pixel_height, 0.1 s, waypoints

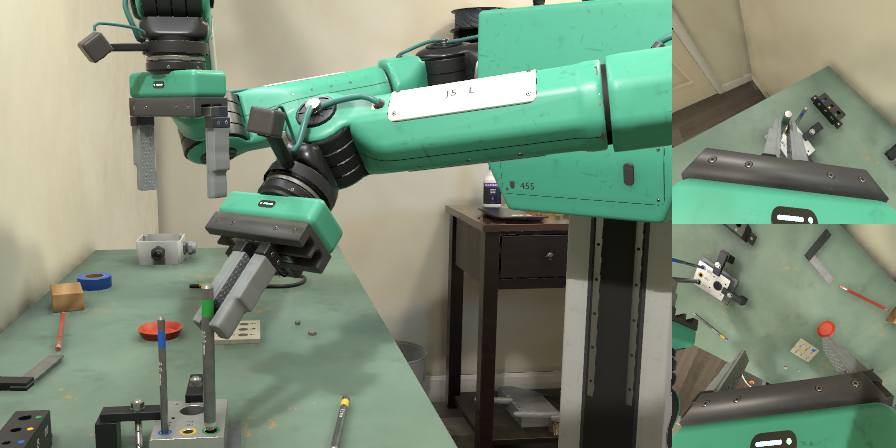R -173 83 812, 0 100 0, -78 0 63, 110. L -98 173 590, -45 67 -59, -80 0 60, 9. Camera 299, 0 16 99, 100 0 0

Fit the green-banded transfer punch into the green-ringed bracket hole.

R179182216500500500500 L217321122501500499491
